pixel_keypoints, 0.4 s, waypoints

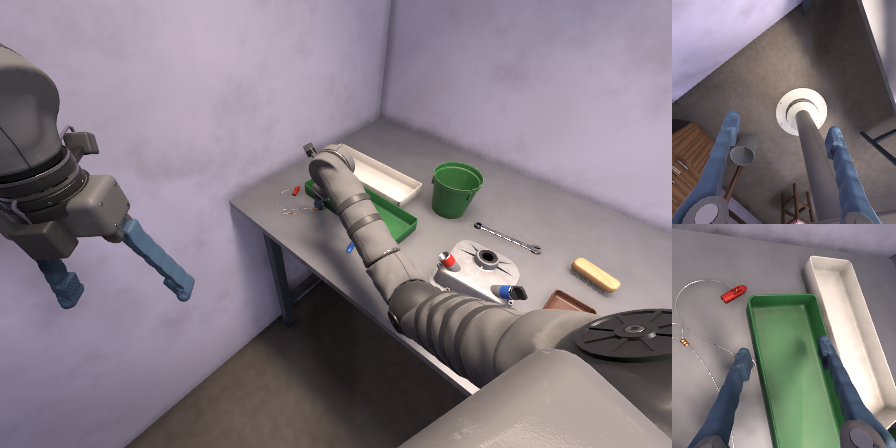R -12 -94 931, -1 10 99, 69 -72 8, 96. L -261 83 401, 0 71 70, 100 -5 5, 124. Camera 630, 0 -71 -70

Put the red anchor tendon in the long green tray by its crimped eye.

R473433510461470508491426509 L238495501
